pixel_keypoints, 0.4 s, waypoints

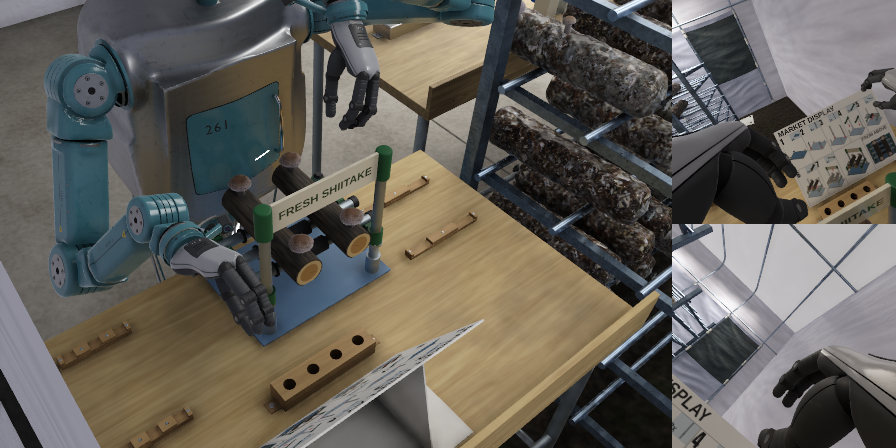R -105 127 905, 49 87 -4, 39 -26 -89, 35, tips 15 22 124, 24 72 125, 6 72 126. L 6 -167 1078, -27 84 47, -65 -52 56, 24, tips 15 -27 125, 24 -67 126, 6 -66 125. Base. Camera 1066, 3 -71 -70

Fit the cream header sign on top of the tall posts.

done
